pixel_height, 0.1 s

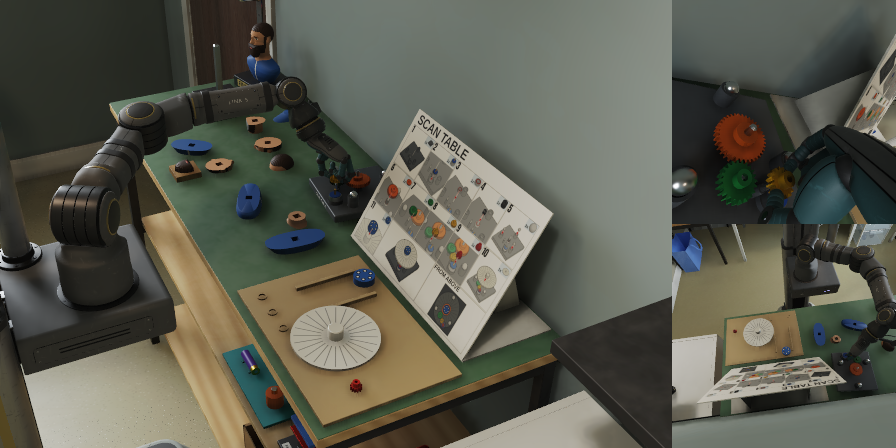R 0 978 1611, 1 100 -1, 83 -1 -56, 9, tips 15 24 90, 15 54 92, 5 37 53. Base. Camera 1037, 0 56 83, 100 0 0

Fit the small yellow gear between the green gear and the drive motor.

R336182057500500500491t501506497i501493497m500500500 B500500500
